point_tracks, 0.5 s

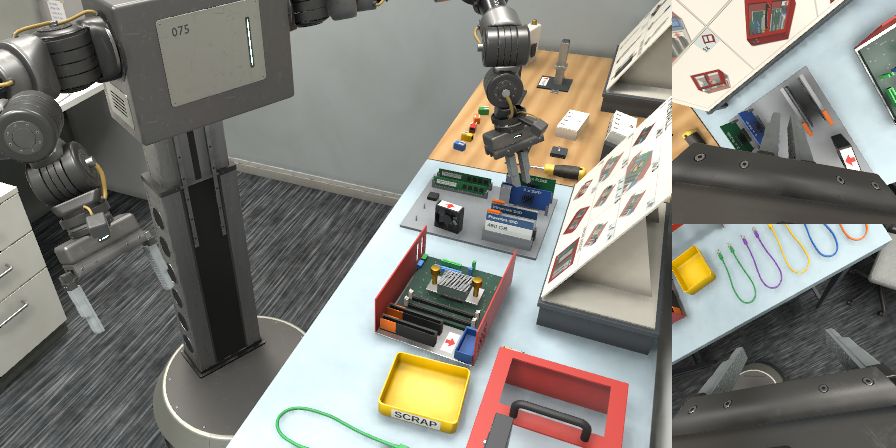R -300 116 929, 38 89 26, -66 45 -60, 110. L 393 -96 1339, 30 85 44, -92 37 -9, 12. Base. Camera 857, -3 -81 -58
0: (92.4, 229.2, 0.899)
1: (167.4, 278.9, 0.968)
2: (92.1, 325.6, 0.890)
10: (509.8, 125.9, 1.287)
11: (513.0, 180.4, 1.338)
12: (526.6, 174.9, 1.341)
base: (0.000, 0.000, 0.000)

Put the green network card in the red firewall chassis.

0: (92.3, 229.2, 0.899)
1: (167.3, 279.0, 0.968)
2: (91.9, 325.6, 0.890)
10: (517.9, 112.5, 1.395)
11: (531.0, 163.3, 1.430)
12: (535.6, 156.5, 1.451)
